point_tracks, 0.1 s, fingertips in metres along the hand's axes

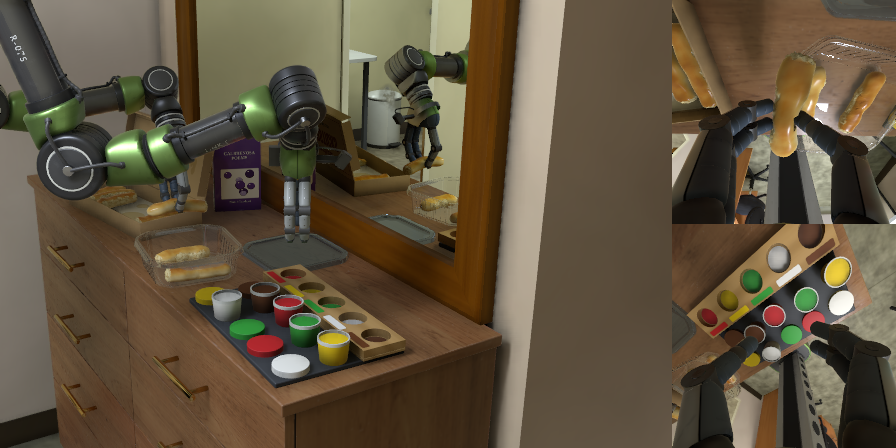R -63 2 1443, -2 94 34, 3 34 -94, 58, tips 0 -38 145, 12 37 146, -12 37 146. L -329 -44 1814, -2 95 30, 51 27 -82, 21, tips 0 19 145, 12 -19 146, -12 -18 146. Base. Camera 1588, 2 -94 -34
0: (297.0, 153.1, 1.403)
1: (297.1, 216.3, 1.479)
2: (296.3, 232.3, 1.406)
3 thumb: (0.000, -0.038, 0.145)
4 index: (0.012, 0.037, 0.146)
5 middle: (-0.012, 0.037, 0.146)
10: (173.3, 144.5, 1.778)
11: (178.8, 204.1, 1.797)
12: (171.7, 199.2, 1.830)
13 thumb: (0.000, 0.019, 0.145)
14 index: (0.012, -0.019, 0.146)
15 middle: (-0.012, -0.018, 0.146)
base: (0.000, 0.000, 0.000)

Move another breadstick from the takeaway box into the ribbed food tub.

0: (296.9, 153.1, 1.402)
1: (296.9, 216.2, 1.479)
2: (296.2, 232.3, 1.406)
4 index: (0.012, 0.036, 0.147)
5 middle: (-0.012, 0.036, 0.147)
10: (182.4, 149.9, 1.725)
11: (188.6, 211.3, 1.740)
12: (183.3, 207.2, 1.773)
13 thumb: (0.000, 0.018, 0.145)
14 index: (0.012, -0.017, 0.146)
15 middle: (-0.012, -0.017, 0.146)
